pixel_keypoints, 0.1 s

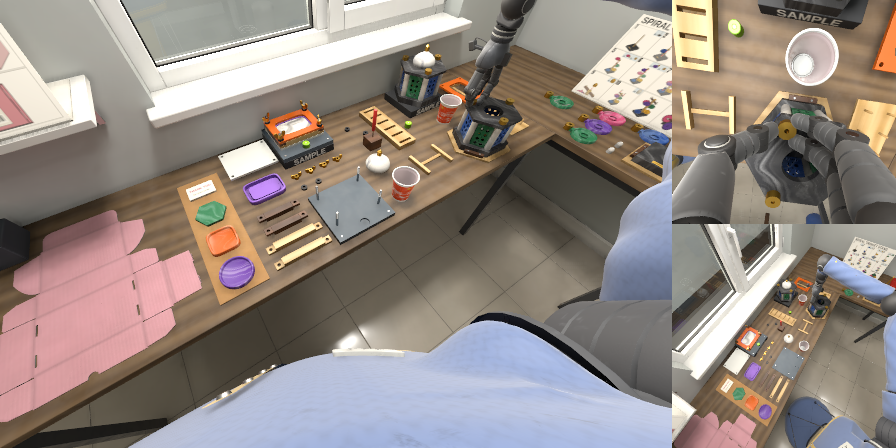R 473 -429 884, 1 56 83, 80 -50 34, 13, tips 0 -18 177, 15 18 178, -15 17 178. Base. Camera 649, 0 -56 -83

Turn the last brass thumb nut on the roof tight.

R653256500634314503638311498t500503499i500498499m500498499 B500500500
